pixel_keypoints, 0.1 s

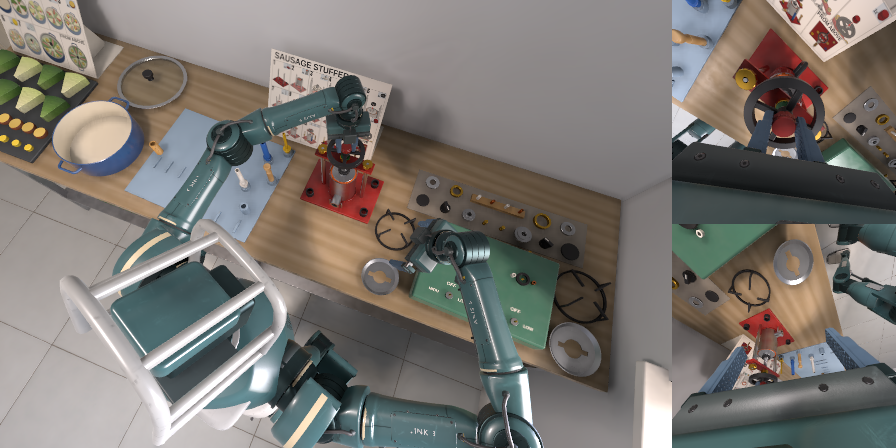R 177 48 793, -28 2 96, -62 76 -20, 110. L 29 -220 943, -2 37 93, 99 -10 6, 31. Base. Camera 1081, 2 -36 -93

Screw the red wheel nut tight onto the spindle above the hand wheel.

R600532501 L511345506513387502506383508 B500500500
